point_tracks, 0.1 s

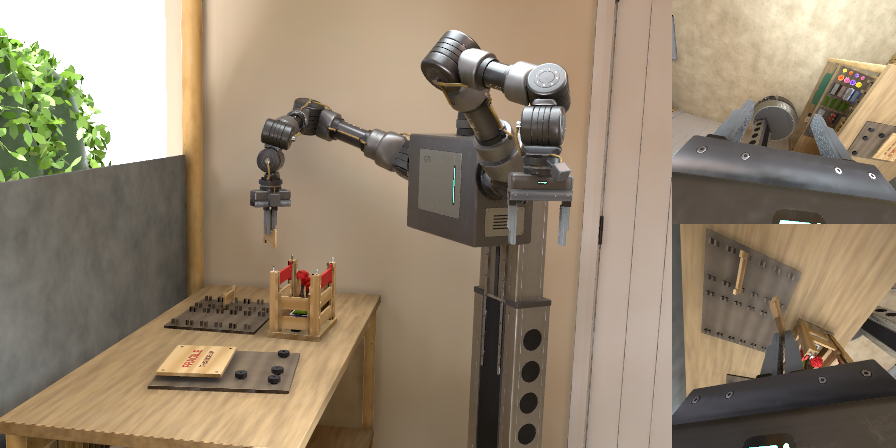R -194 20 2269, -2 99 15, 91 -4 40, 5. L 375 27 1439, -1 99 15, -100 -2 7, 80. Base. Camera 618, 2 -99 -15
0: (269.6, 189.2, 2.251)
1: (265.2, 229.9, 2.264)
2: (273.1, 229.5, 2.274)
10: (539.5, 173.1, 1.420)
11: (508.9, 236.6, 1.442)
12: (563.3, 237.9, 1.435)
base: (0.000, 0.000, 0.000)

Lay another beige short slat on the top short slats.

0: (277.3, 182.9, 2.234)
1: (273.8, 224.0, 2.247)
2: (279.8, 223.6, 2.258)
10: (539.7, 173.0, 1.420)
11: (509.0, 236.5, 1.442)
12: (563.4, 237.9, 1.435)
